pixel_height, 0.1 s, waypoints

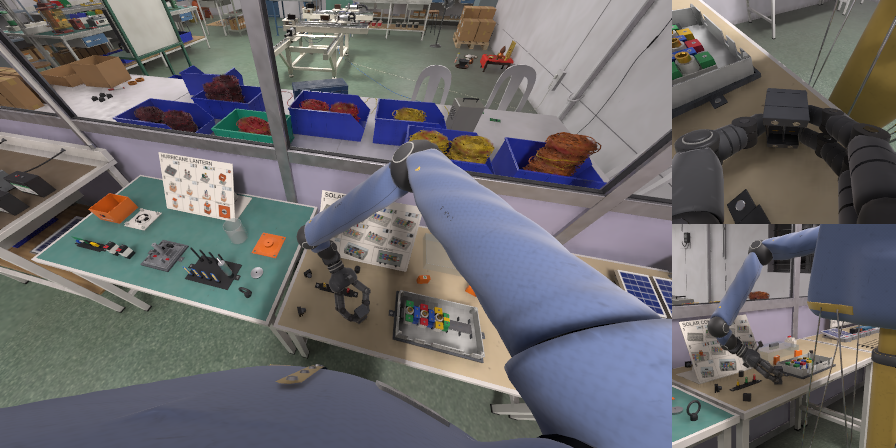R 87 858 288, 46 58 -67, -82 0 -57, 36, tips 0 -29 176, 15 29 178, -15 29 178. Base. Camera 905, 0 77 64, 100 0 0

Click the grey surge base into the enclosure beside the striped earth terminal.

R359310064519500512486t500526490i500479493m500480494 B500500500
